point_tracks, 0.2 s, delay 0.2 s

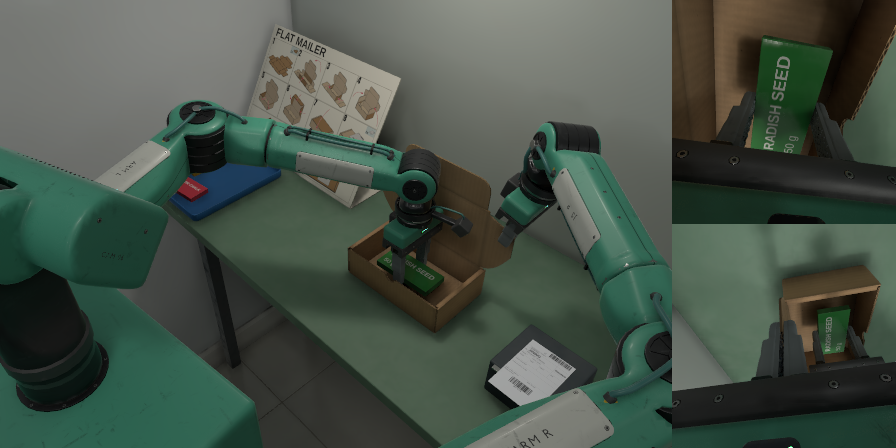R 289 22 985, -16 62 77, -72 46 -52, 2. L 139 82 1097, 2 77 64, -72 45 -52, 54. Base. Camera 826, -3 -76 -65
0: (537.5, 189.1, 0.893)
1: (510.6, 233.2, 0.991)
2: (503.2, 239.3, 0.980)
10: (413.3, 216.8, 1.021)
11: (395.9, 276.6, 1.078)
12: (421.9, 257.2, 1.117)
base: (0.000, 0.000, 0.000)

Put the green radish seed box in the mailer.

0: (537.4, 189.3, 0.893)
1: (510.3, 233.5, 0.991)
2: (503.4, 239.2, 0.980)
10: (411.6, 230.5, 1.042)
11: (395.3, 288.1, 1.099)
12: (420.0, 269.2, 1.137)
